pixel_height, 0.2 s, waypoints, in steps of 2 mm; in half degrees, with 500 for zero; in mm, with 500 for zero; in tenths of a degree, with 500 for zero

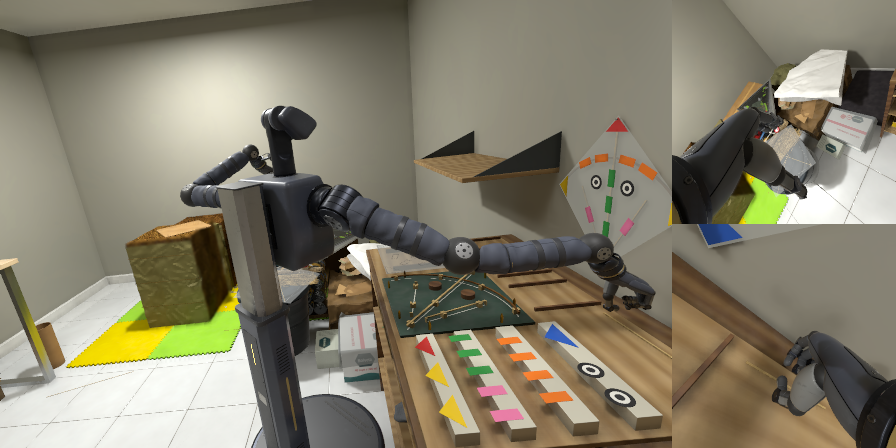R 688 537 775, 0 100 0, 100 0 2, 8, tips 18 31 106, 18 63 108, 7 44 74, -10 40 66, -21 39 60. L -321 253 1603, 0 100 0, -53 0 -85, 96, tips 15 12 123, 21 -106 124, 4 -106 125, -13 -107 122, -28 -104 102. Base. Camera 1427, -3 27 96, 99 11 0

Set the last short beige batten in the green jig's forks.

R619320431500500500501t500499501i500500500m500500500r500500499l500500500 L275190587 B500500500
